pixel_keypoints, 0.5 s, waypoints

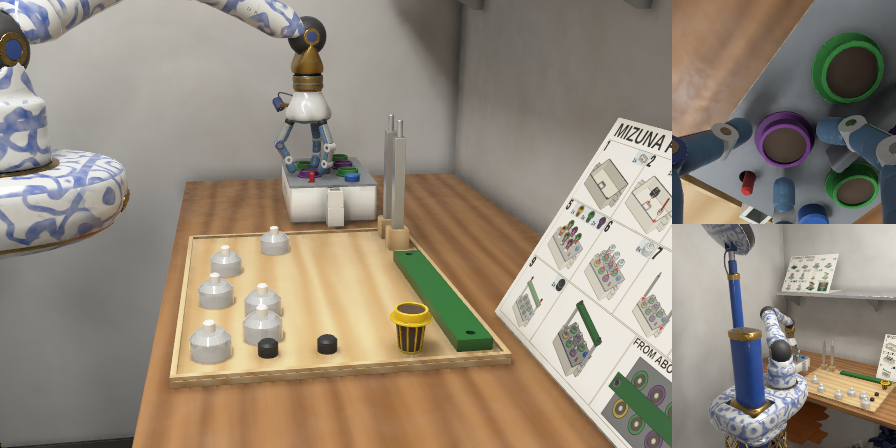R -53 -118 1462, 1 96 29, 96 -8 26, 54, tips 0 -35 146, 31 18 147, -30 18 146. Base. Camera 394, 0 -96 -28

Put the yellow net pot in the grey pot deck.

R474299475455393474494389476t500497500i502501500m498501500 B500499500
